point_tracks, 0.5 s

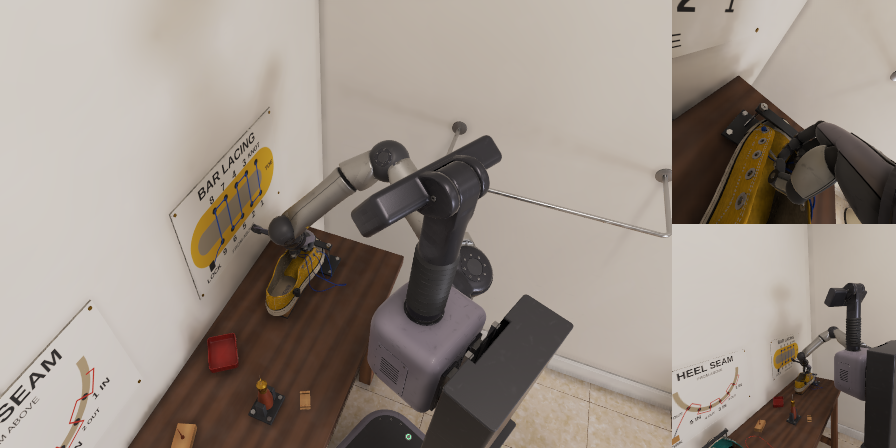R -101 82 1299, -13 71 70, 56 -53 64, 0, tips 15 32 90, 16 43 91, 6 38 53, -8 36 47. Base. Camera 1098, 0 -69 -73
0: (301.3, 222.0, 1.215)
1: (295.7, 255.2, 1.292)
2: (300.2, 251.0, 1.305)
3: (0.015, 0.032, 0.090)
4: (0.016, 0.043, 0.091)
5: (0.006, 0.038, 0.053)
6: (-0.008, 0.036, 0.047)
base: (0.000, 0.000, 0.000)

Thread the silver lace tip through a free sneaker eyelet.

0: (301.2, 221.7, 1.221)
1: (293.0, 253.6, 1.299)
2: (297.4, 249.5, 1.312)
3: (0.017, 0.046, 0.081)
4: (0.019, 0.031, 0.083)
